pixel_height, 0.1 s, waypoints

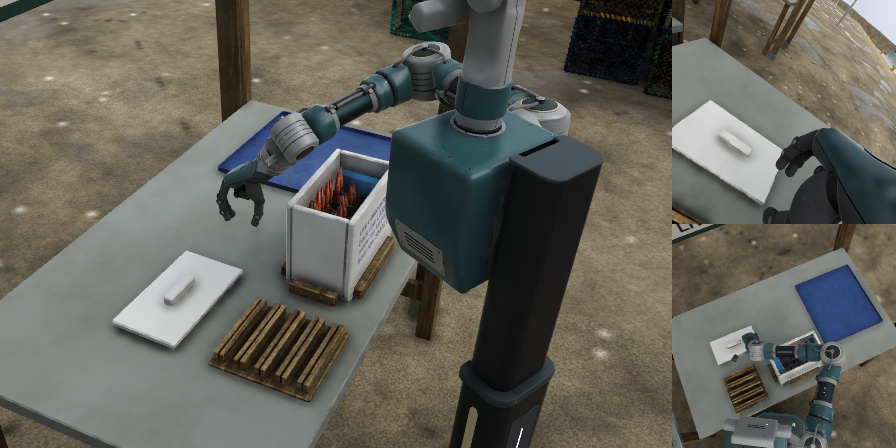R -157 854 1211, -2 100 -7, -92 1 39, 42, tips 15 18 125, 24 75 125, 6 75 125, -10 40 66, -22 39 59. Base. Camera 1063, 2 58 81, 100 -4 0

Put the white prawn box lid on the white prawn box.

R207237160502501500492t500502500i500499501m500498500r499500500l500500499 B500500500
